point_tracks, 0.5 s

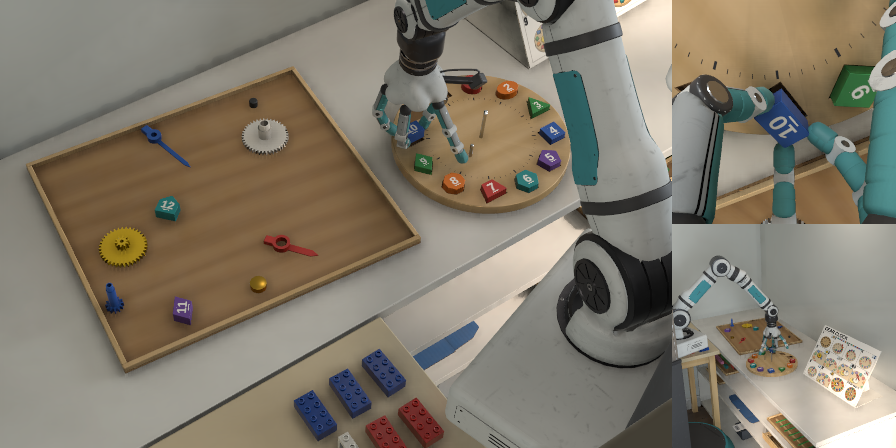R 125 -159 1729, -2 61 79, -84 42 -34, 37, tips 0 -25 146, 99 -32 141, 16 22 147, -16 22 146, -89 -29 145. Base. Camera 1316, 2 -61 -79
0: (415.4, 75.9, 1.634)
1: (423.6, 121.1, 1.739)
2: (395.8, 134.5, 1.719)
3: (0.000, -0.025, 0.146)
4: (0.099, -0.032, 0.141)
5: (0.016, 0.022, 0.147)
6: (-0.016, 0.022, 0.146)
7: (-0.089, -0.029, 0.145)
base: (0.000, 0.000, 0.000)

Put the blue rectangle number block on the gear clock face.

0: (415.9, 80.5, 1.643)
1: (420.0, 127.0, 1.746)
2: (399.4, 136.8, 1.731)
3: (0.000, -0.012, 0.140)
4: (0.100, -0.033, 0.140)
5: (0.007, 0.010, 0.141)
6: (-0.008, 0.012, 0.140)
7: (-0.090, -0.029, 0.145)
